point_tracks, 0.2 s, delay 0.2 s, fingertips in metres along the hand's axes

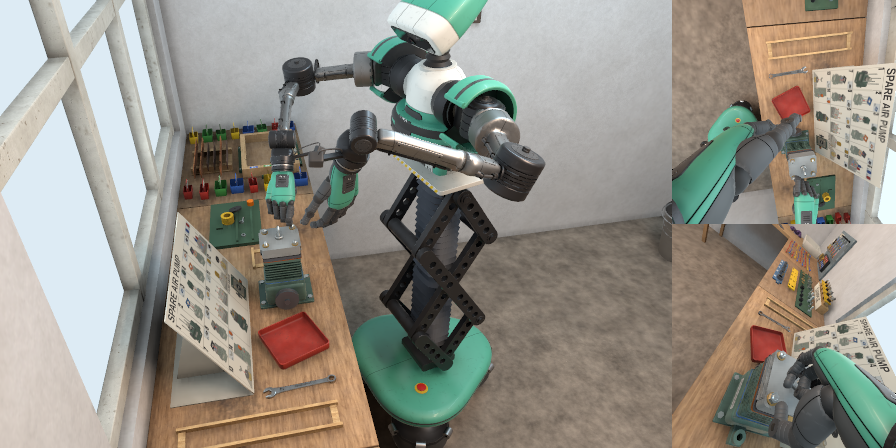R -124 -6 1525, 3 83 55, -2 56 -83, 9, tips 18 30 106, 18 64 108, 6 44 74, -10 40 66, -21 39 59. L -54 -62 1178, -62 0 78, -27 -94 -22, 10, tips 69 -88 87, 29 -109 120, 5 -116 127, -18 -110 121, -41 -93 104. Base. Camera 1057, -4 -83 -56
0: (285.6, 182.1, 1.458)
1: (289.7, 217.8, 1.537)
2: (288.7, 223.7, 1.513)
3 thumb: (0.018, 0.030, 0.106)
4 index: (0.018, 0.064, 0.108)
5 middle: (0.006, 0.044, 0.074)
6 ring: (-0.010, 0.040, 0.066)
7 little: (-0.021, 0.039, 0.059)
10: (345.7, 190.9, 1.084)
11: (307.1, 186.7, 1.174)
12: (311.2, 200.2, 1.181)
13 thumb: (0.069, -0.088, 0.087)
14 index: (0.029, -0.109, 0.120)
15 middle: (0.005, -0.116, 0.127)
16 ring: (-0.018, -0.110, 0.121)
17 little: (-0.041, -0.093, 0.104)
base: (0.000, 0.000, 0.000)

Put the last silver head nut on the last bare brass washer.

0: (285.1, 177.9, 1.451)
1: (289.2, 213.9, 1.530)
2: (288.3, 219.9, 1.505)
3 thumb: (0.018, 0.029, 0.106)
7 little: (-0.021, 0.040, 0.060)
10: (345.7, 190.9, 1.084)
11: (307.2, 186.7, 1.175)
12: (311.2, 200.1, 1.181)
13 thumb: (0.068, -0.087, 0.087)
14 index: (0.029, -0.110, 0.120)
15 middle: (0.005, -0.117, 0.127)
17 little: (-0.041, -0.093, 0.105)
